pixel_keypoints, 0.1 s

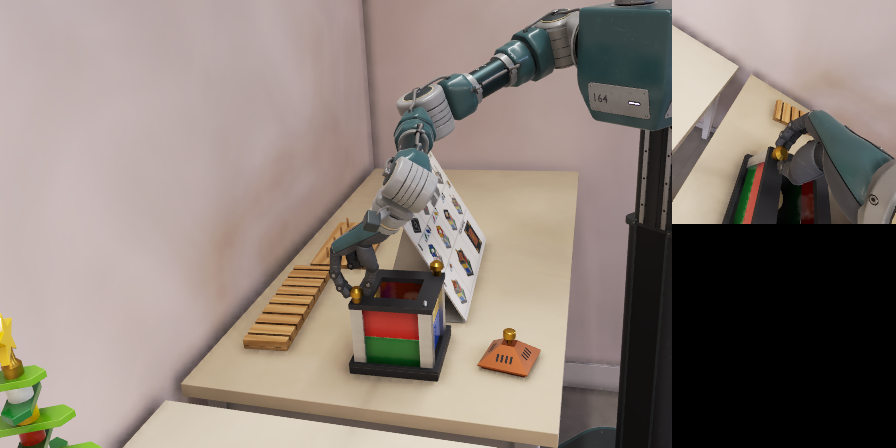R 35 114 1227, 9 93 36, -87 -10 48, 14, tips 6 32 123, 24 61 125, 8 62 125, -10 40 59, -21 40 53. Base. Camera 714, -9 -93 -36

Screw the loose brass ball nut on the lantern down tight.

R513502498524600499514596497t516532486i497486495m497482491r500501498l500501498 B500500500
